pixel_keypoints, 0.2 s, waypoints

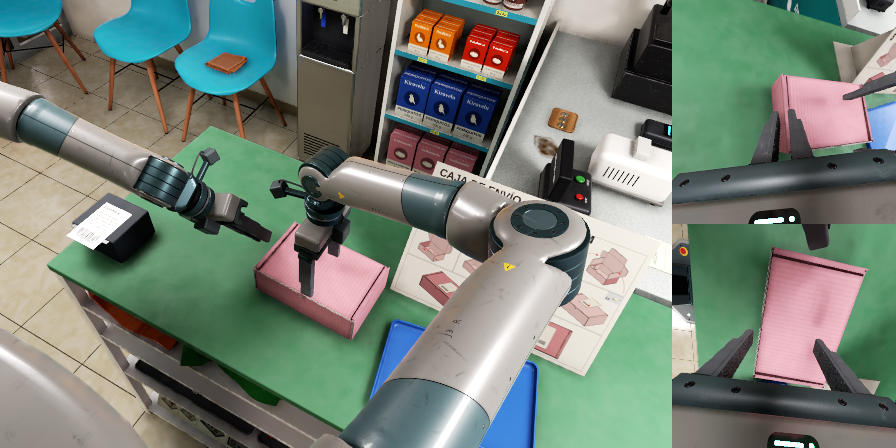R -30 90 947, -6 65 75, 46 -65 60, 100. L -157 23 1004, 52 36 77, 82 4 -57, 14. Base. Camera 888, 6 -66 -75

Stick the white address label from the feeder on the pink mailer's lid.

R487505494469598494498534495 L384479493431512494419511494 B500500500
